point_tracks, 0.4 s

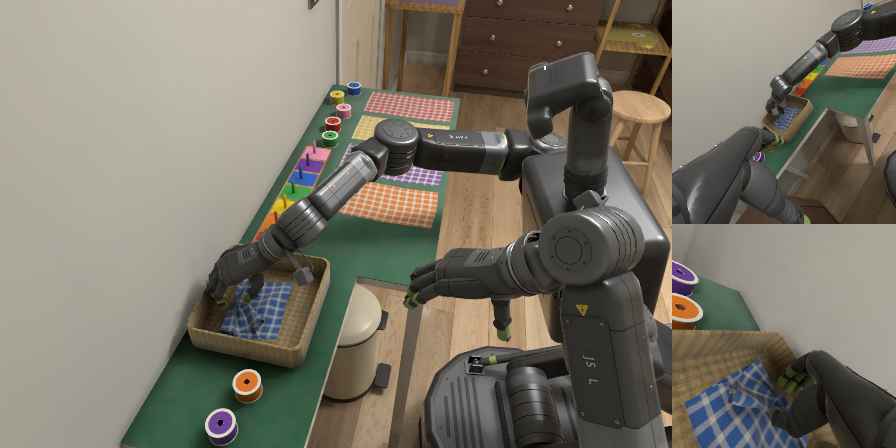R -197 148 954, -23 69 69, -93 6 -36, 31, tips 15 24 125, 21 70 125, 4 69 125, -13 70 122, -28 72 109. L 166 115 642, 1 74 67, 81 39 -45, 96, tips 15 12 123, 21 -106 124, 4 -106 125, -13 -107 122, -28 -104 102. Base. Camera 1598, -1 -75 -67
0: (240.8, 259.5, 0.871)
1: (248.0, 296.7, 0.963)
2: (222.2, 299.7, 0.945)
3: (0.015, 0.024, 0.125)
4: (0.021, 0.070, 0.125)
5: (0.004, 0.069, 0.125)
6: (-0.013, 0.070, 0.122)
7: (-0.028, 0.072, 0.109)
10: (477.3, 245.4, 0.562)
11: (502.3, 331.4, 0.616)
12: (421.6, 290.1, 0.668)
13: (0.015, 0.012, 0.123)
14: (0.021, -0.106, 0.124)
15: (0.004, -0.106, 0.125)
16: (-0.013, -0.107, 0.122)
17: (-0.028, -0.104, 0.102)
base: (0.000, 0.000, 0.000)

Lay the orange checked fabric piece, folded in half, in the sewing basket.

0: (240.8, 242.1, 0.849)
1: (250.1, 282.3, 0.940)
2: (223.5, 285.0, 0.924)
3: (0.015, 0.023, 0.124)
5: (0.004, 0.070, 0.125)
6: (-0.013, 0.069, 0.122)
10: (477.4, 245.4, 0.562)
11: (502.4, 331.4, 0.616)
12: (421.6, 290.1, 0.668)
